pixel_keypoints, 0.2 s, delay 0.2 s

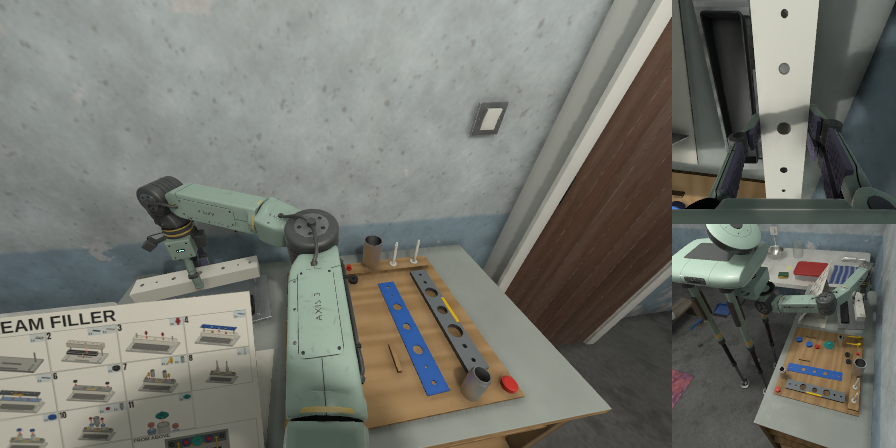R -380 141 648, 0 83 56, -32 -53 79, 52. Base. Head -9 34. Camera 1360, 0 -83 -55

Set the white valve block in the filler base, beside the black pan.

R349524503363587510366564496 B500500500
